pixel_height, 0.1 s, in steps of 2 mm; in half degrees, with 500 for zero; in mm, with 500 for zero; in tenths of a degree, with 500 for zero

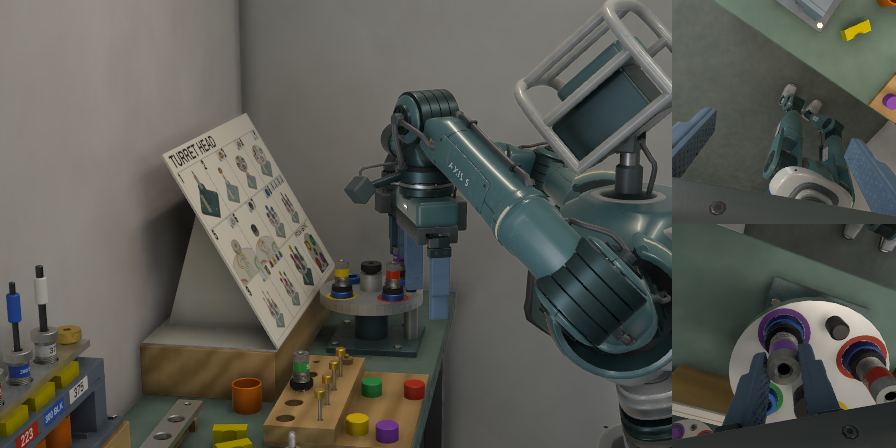R 114 522 1989, 0 100 0, 36 1 -93, 25. L 102 377 1234, 1 100 0, -16 0 99, 110. Base. Camera 1670, 0 23 97, 100 1 0

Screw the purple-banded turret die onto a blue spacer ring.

R399249575501559502491 L425292647 B500500500
